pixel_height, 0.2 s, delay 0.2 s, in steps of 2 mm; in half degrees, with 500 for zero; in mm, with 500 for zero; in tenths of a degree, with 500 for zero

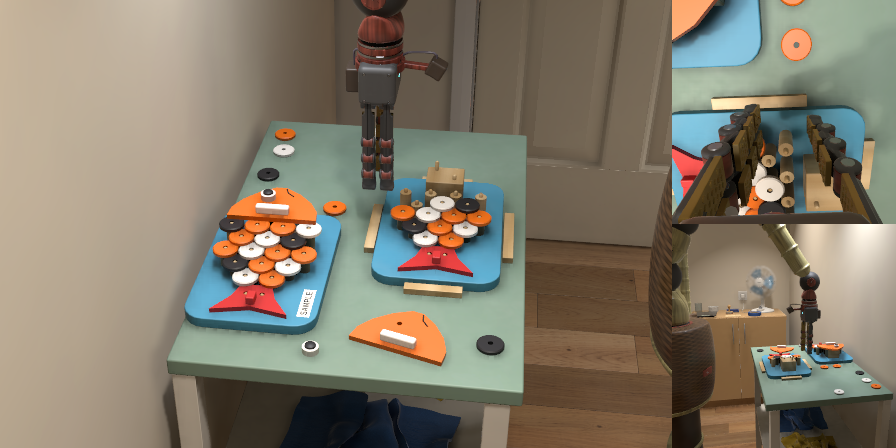R 53 798 1376, 1 100 0, 15 0 99, 43. Base. Camera 1669, -1 55 84, 100 2 0

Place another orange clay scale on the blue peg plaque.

R338179418501500501500 B500500500
